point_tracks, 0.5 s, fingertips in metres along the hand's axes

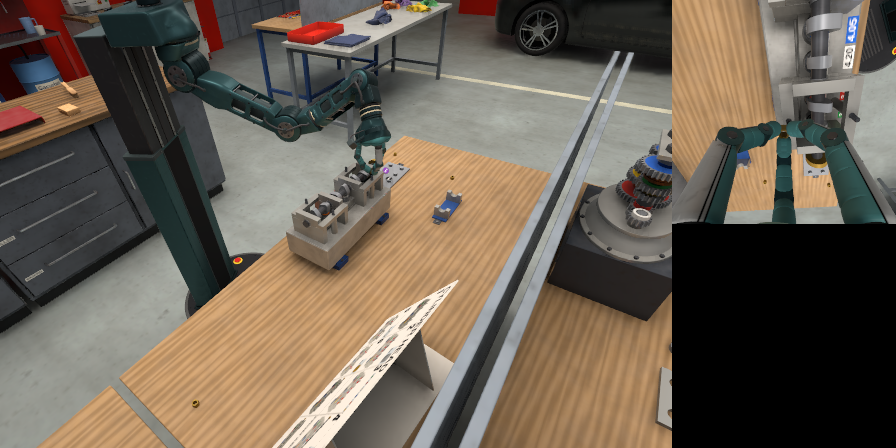R 110 -166 1092, 6 76 64, -31 -60 74, 8, tips 0 -13 152, 11 6 152, -10 6 152. Base. Camera 799, -6 -76 -65
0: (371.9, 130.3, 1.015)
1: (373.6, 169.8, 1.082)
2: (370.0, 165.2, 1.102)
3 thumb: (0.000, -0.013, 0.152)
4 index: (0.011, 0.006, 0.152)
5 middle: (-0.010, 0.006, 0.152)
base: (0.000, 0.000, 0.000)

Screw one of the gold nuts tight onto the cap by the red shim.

0: (371.0, 132.0, 1.027)
1: (372.0, 170.2, 1.098)
2: (369.4, 167.0, 1.112)
3 thumb: (0.000, -0.006, 0.148)
4 index: (-0.001, 0.000, 0.146)
5 middle: (0.001, -0.001, 0.146)
